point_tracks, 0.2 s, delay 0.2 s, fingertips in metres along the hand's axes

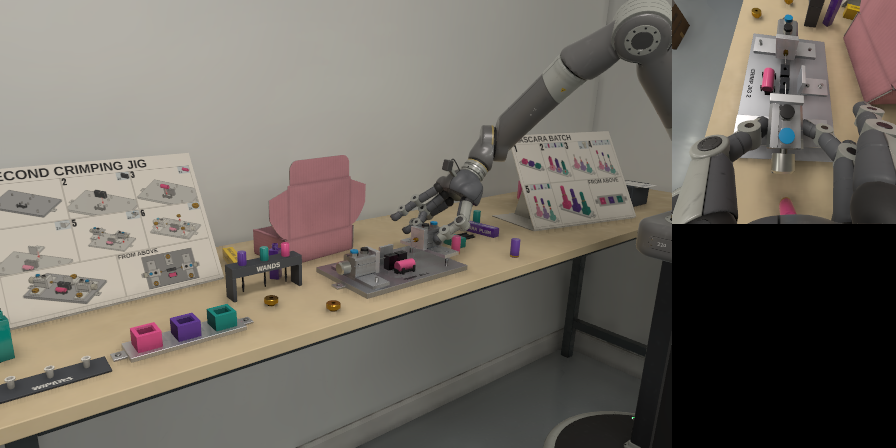R 227 19 1263, -59 79 -17, -58 -27 77, 36, tips 0 -30 175, 30 98 175, 0 30 177, -30 98 175. Base. Camera 1283, 0 -96 -27
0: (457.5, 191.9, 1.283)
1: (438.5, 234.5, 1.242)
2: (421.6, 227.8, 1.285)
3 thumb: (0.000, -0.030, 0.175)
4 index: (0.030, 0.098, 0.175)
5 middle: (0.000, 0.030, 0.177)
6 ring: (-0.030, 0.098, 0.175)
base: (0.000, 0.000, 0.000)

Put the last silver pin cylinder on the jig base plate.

0: (457.4, 192.3, 1.283)
1: (436.1, 234.0, 1.248)
2: (423.7, 229.1, 1.280)
3 thumb: (0.000, 0.011, 0.154)
4 index: (0.030, 0.099, 0.175)
5 middle: (0.000, -0.031, 0.140)
